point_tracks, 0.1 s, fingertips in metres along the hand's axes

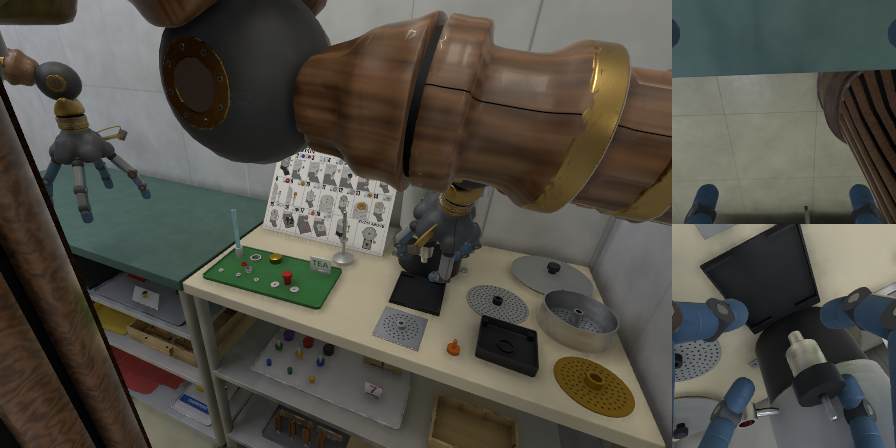R 215 69 752, -1 58 81, 2 -81 58, 95, tips 0 -52 179, 52 0 179, 17 63 180, -52 0 178. L -622 -68 874, -2 88 47, 94 -14 31, 195, tips 0 110 179, 110 0 179, 0 -110 179, -110 0 179. Base. Camera 548, 2 -89 -46
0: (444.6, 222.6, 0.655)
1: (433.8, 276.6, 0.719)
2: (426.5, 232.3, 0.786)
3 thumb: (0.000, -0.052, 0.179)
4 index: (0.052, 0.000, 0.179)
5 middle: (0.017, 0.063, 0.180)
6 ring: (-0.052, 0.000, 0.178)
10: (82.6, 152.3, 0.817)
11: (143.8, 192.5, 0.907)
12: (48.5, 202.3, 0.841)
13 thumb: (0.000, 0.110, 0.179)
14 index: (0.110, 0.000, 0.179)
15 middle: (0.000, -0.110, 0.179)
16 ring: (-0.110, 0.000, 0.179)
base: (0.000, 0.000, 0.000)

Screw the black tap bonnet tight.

0: (447.0, 223.3, 0.652)
1: (435.1, 274.1, 0.721)
2: (430.0, 235.5, 0.779)
3 thumb: (0.000, -0.050, 0.179)
4 index: (0.050, 0.000, 0.179)
5 middle: (-0.008, 0.047, 0.176)
6 ring: (-0.050, 0.000, 0.178)
10: (82.7, 152.2, 0.816)
11: (144.0, 192.5, 0.906)
12: (48.6, 202.1, 0.840)
